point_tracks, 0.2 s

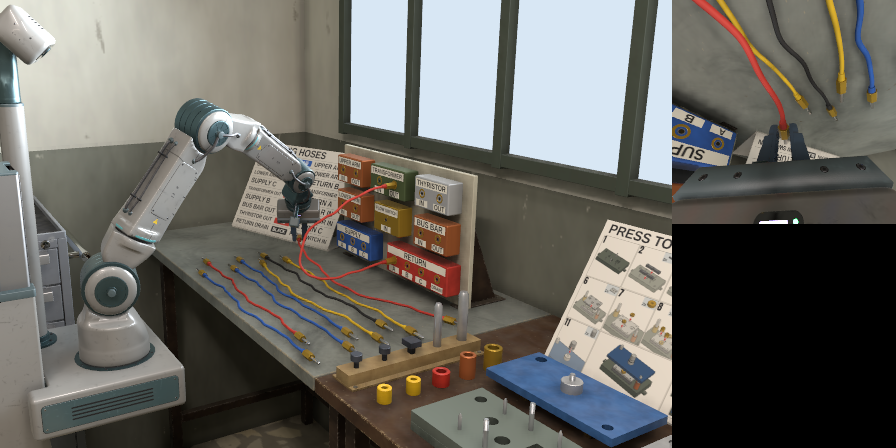R -100 33 1961, -1 69 72, -100 0 -2, 15. Base. Camera 611, 0 -97 -25
0: (297.3, 203.8, 1.875)
1: (304.7, 235.0, 1.962)
2: (291.9, 235.1, 1.961)
base: (0.000, 0.000, 0.000)

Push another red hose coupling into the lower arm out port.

0: (294.6, 202.5, 1.868)
1: (301.1, 234.0, 1.954)
2: (293.6, 233.8, 1.955)
